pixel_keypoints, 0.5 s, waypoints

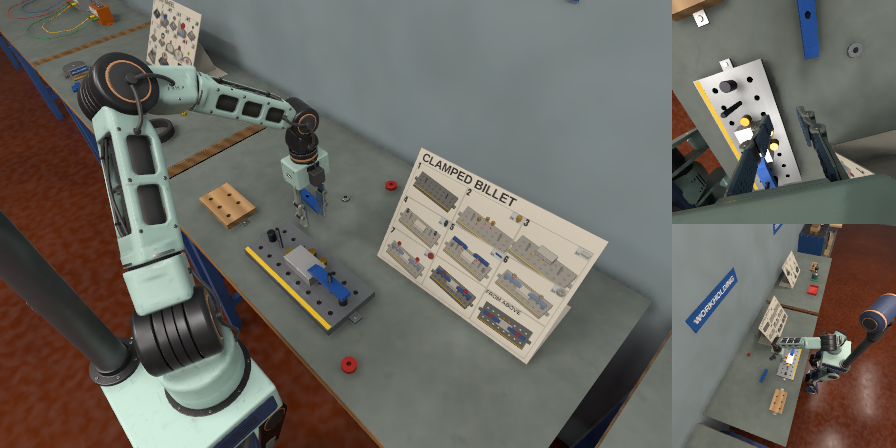R -59 -26 1081, 7 69 72, 76 -50 41, 45. Base. Camera 869, -7 -68 -73

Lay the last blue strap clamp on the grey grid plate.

R465395632461452625479437621
